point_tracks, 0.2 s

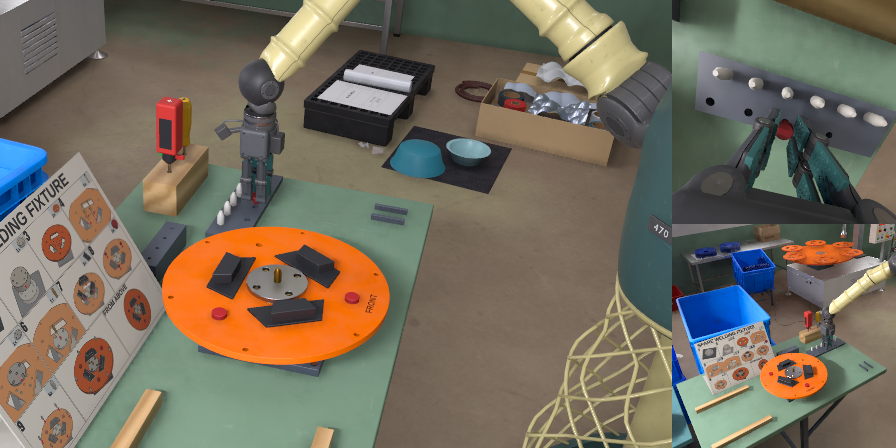R -161 -70 1771, -9 86 50, 21 -48 85, 20. Base. Camera 911, 9 -86 -51
0: (258.0, 134.6, 1.710)
1: (252.6, 192.9, 1.753)
2: (258.4, 184.2, 1.788)
base: (0.000, 0.000, 0.000)

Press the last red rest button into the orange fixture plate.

0: (258.6, 123.2, 1.679)
1: (254.6, 180.6, 1.731)
2: (257.5, 176.2, 1.748)
